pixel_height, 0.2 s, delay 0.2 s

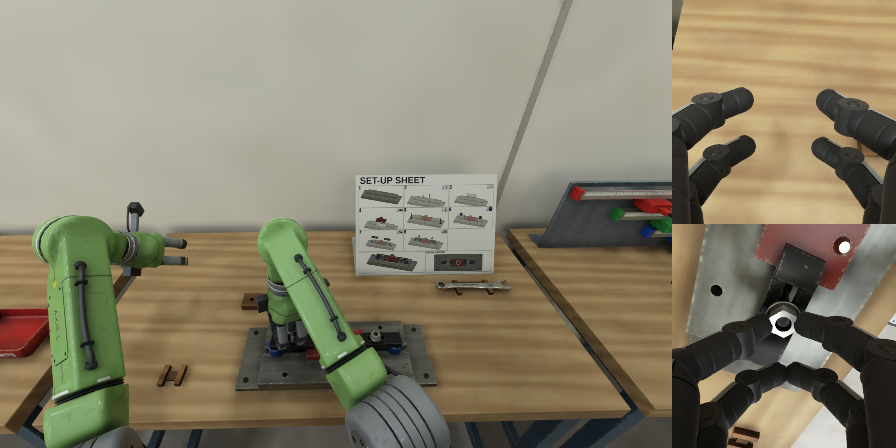R -105 568 386, -6 100 -3, 44 0 -90, 12, tips 18 -14 147, 18 14 146, -18 8 144, -18 -5 143. L -382 456 520, -1 71 71, 100 -1 2, 40, tips 19 28 147, 18 -28 146, -18 -28 146, -18 28 146. Base. Camera 664, 0 58 81, 100 0 0

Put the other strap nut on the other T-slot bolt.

R286337086500500500488t500503499i500496499m500503501r500497501 L167253208500500500501t500500500i500500500m500500500r500500500 B500500500
